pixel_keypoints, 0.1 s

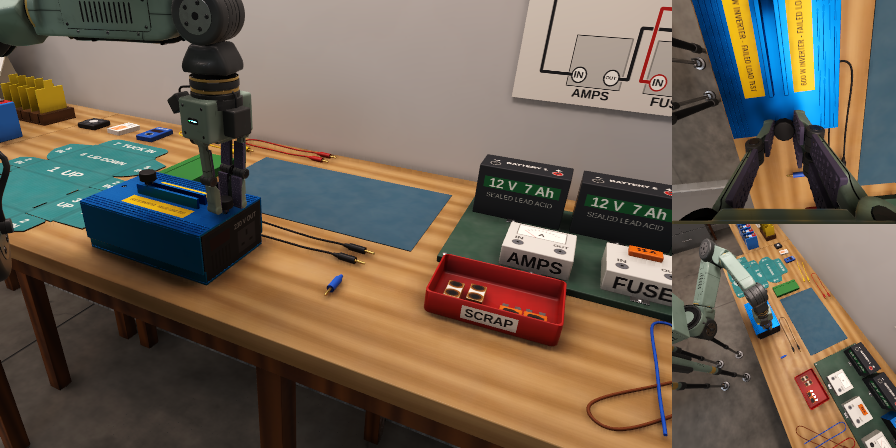R -163 -39 728, -3 89 46, 56 -36 75, 23. Base. Camera 1209, 3 -89 -45

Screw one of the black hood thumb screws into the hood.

R381338501383463514393457488 B500500500
